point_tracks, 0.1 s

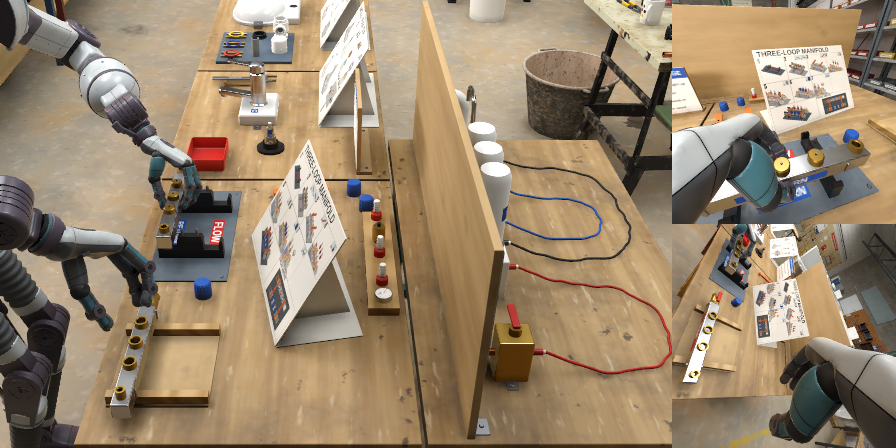R -347 135 1310, 37 90 25, 56 -43 71, 52, tips 21 22 153, 30 94 155, 6 94 155. L -405 -55 2014, 1 100 9, -100 1 -1, 29, tips 22 -34 153, 30 -84 154, 5 -84 154. Base. Camera 1185, 1 -83 -56
0: (88.0, 240.5, 1.280)
1: (104.1, 317.7, 1.285)
2: (137.4, 295.4, 1.335)
3: (0.021, 0.022, 0.153)
4: (0.030, 0.094, 0.155)
5: (0.006, 0.094, 0.155)
10: (171.6, 152.5, 2.003)
11: (162.8, 200.9, 2.014)
12: (182.7, 200.7, 2.015)
13: (0.022, -0.034, 0.153)
14: (0.030, -0.084, 0.154)
15: (0.005, -0.084, 0.154)
base: (0.000, 0.000, 0.000)

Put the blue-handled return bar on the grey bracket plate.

0: (87.6, 240.6, 1.280)
1: (103.7, 317.8, 1.285)
2: (137.0, 295.5, 1.335)
4: (0.030, 0.094, 0.154)
5: (0.006, 0.094, 0.154)
10: (171.9, 155.3, 2.008)
11: (166.2, 203.6, 2.019)
12: (180.0, 203.4, 2.019)
13: (0.028, -0.072, 0.138)
14: (0.029, -0.058, 0.145)
15: (0.006, -0.071, 0.149)
